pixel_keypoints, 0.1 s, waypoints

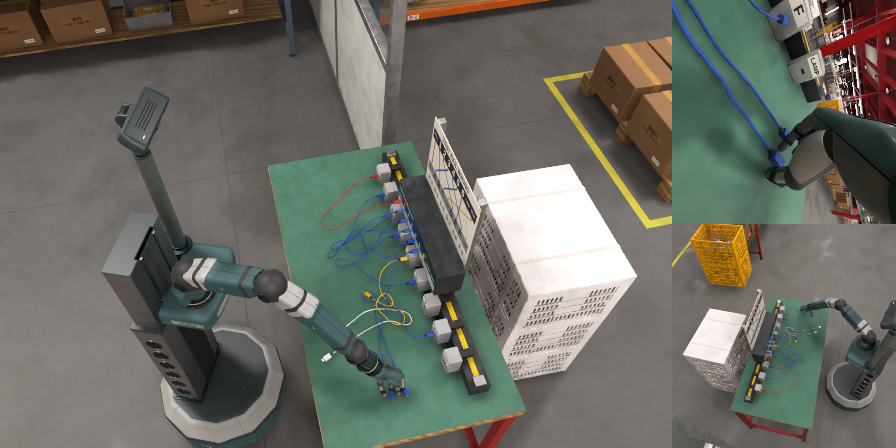R 188 568 1897, 7 89 46, 99 -11 6, 17, tips 15 24 124, 16 69 126, 6 44 74. Base. Camera 1874, -2 -60 -80

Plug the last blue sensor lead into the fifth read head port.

R554709501550751501559750501t501500501i500500500m500499499 B500500500
